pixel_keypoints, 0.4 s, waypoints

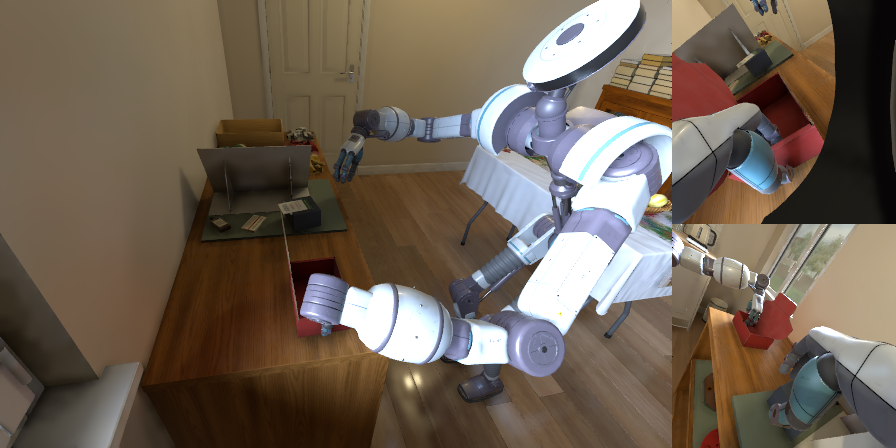R 39 -178 1223, -22 93 29, -44 17 -88, 54, tips 21 21 153, 30 95 154, 6 95 154. L -32 267 845, -2 84 55, 23 54 -81, 10, tips 23 -44 152, 30 -74 154, 6 -74 154. Base. Camera 726, 4 -83 -56

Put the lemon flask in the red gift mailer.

R506368576504411581500415574t500499500 L500569425497634424491605454t499519501i500484500m500483501 B500500500
